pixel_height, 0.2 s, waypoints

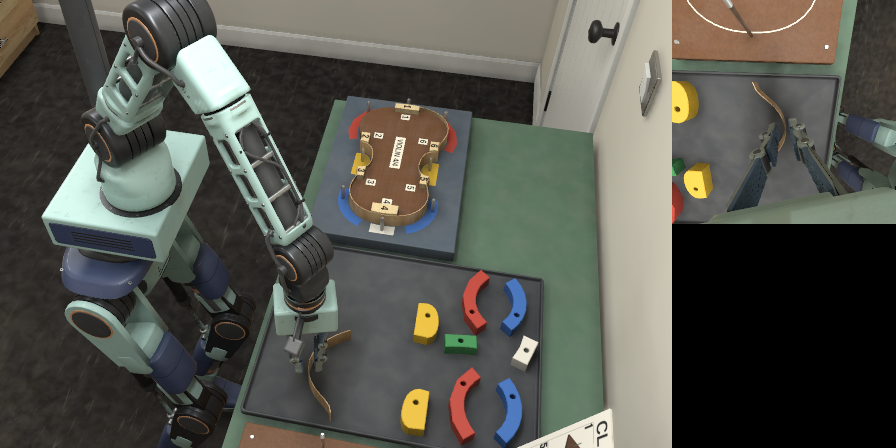R -47 1081 652, 0 100 0, -100 0 -9, 19. Base. Camera 1150, 0 75 66, 100 0 0

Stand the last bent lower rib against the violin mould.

R308363055 B500500500
